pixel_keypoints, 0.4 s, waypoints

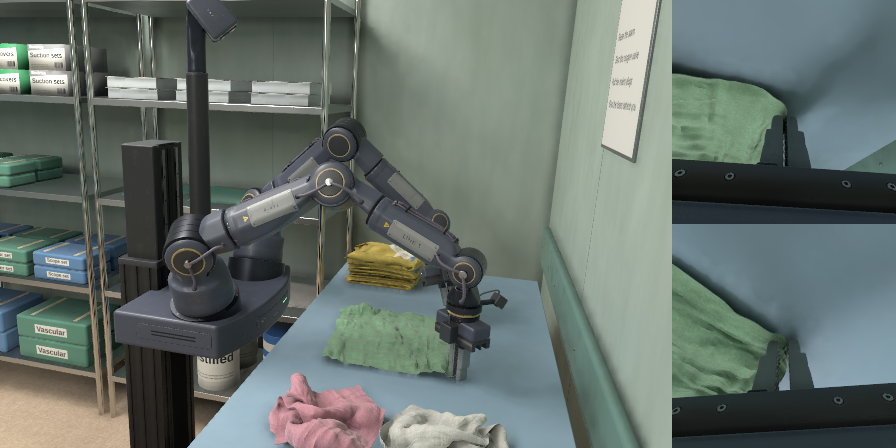R 248 301 1136, -3 97 24, 49 22 -84, 9. L 289 219 1394, 18 97 -15, 98 -17 10, 2. Base. Camera 1409, 3 -97 -24

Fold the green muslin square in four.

R624638504616716501622724506 L604559500619627500609630500
